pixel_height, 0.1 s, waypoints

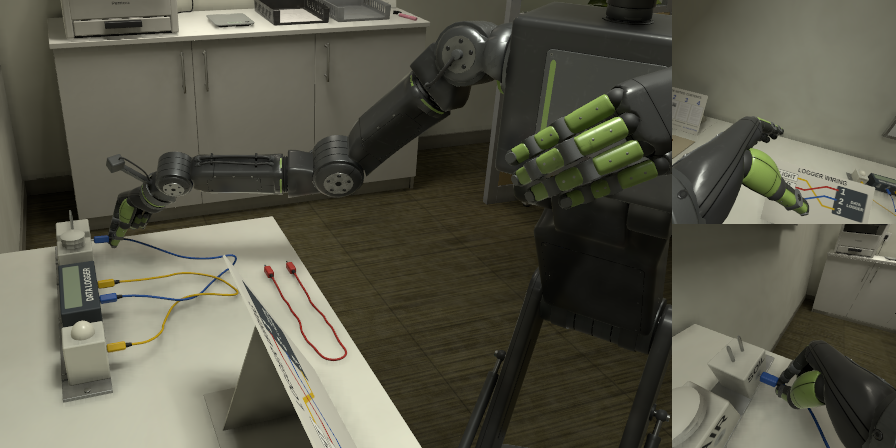R -424 683 1283, -46 86 -21, -41 1 91, 0, tips 12 41 124, 17 50 125, 7 45 63, -10 42 56, -22 42 51. L 189 225 592, -66 64 39, 62 17 77, 96, tips 15 12 123, 21 -106 124, 4 -106 125, -13 -107 122, -28 -104 102. Base. Camera 719, 1 45 89, 100 -2 0

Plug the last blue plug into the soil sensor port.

R103238041499498503500t505523491i504478489m500499501r500500500l501499500 L550153493500500500500 B500500500
